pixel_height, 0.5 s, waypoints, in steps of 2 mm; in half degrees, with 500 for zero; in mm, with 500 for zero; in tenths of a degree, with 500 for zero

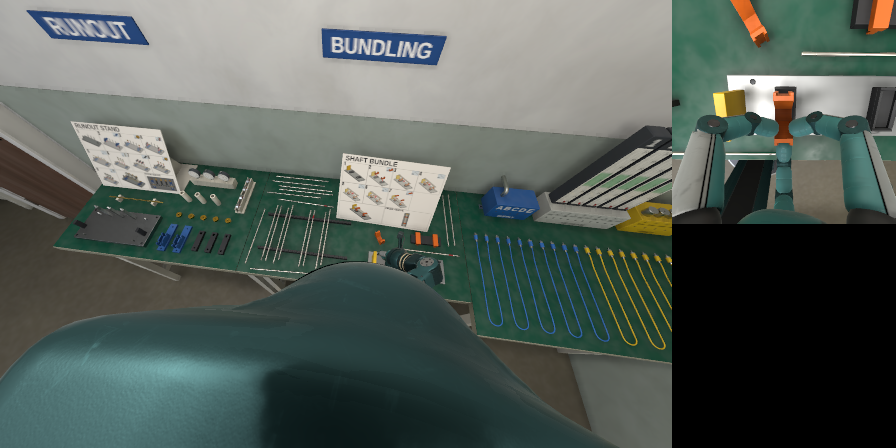R 221 854 280, 3 97 23, 80 11 -59, 14, tips 0 -16 136, 13 8 137, -13 7 136. Base. Camera 1700, 0 88 47, 100 0 0

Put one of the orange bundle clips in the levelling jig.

R391264417500500499486t500504498i493495494m505497497 B500500500
